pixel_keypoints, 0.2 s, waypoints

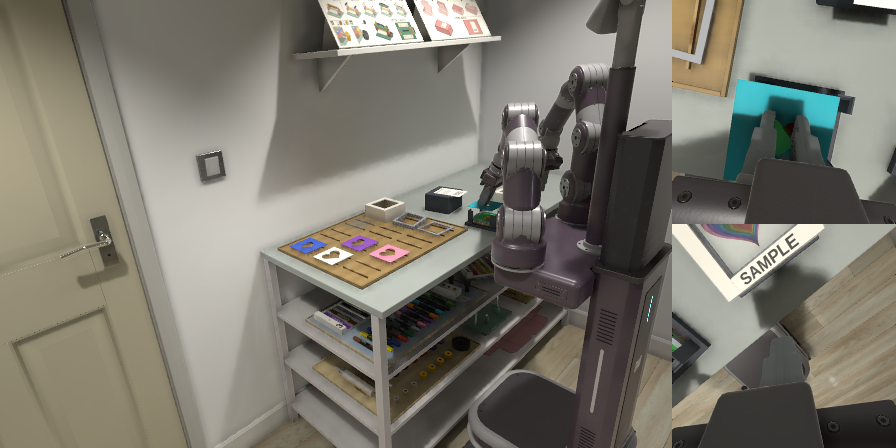R 764 -138 1617, 5 89 46, 97 -15 17, 0. L 541 -83 1583, -19 78 60, 71 -31 63, 18. Base. Camera 1445, -8 -93 -37

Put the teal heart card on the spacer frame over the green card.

R707398500699444500704443500 L661424508651462509644468505 B500500500
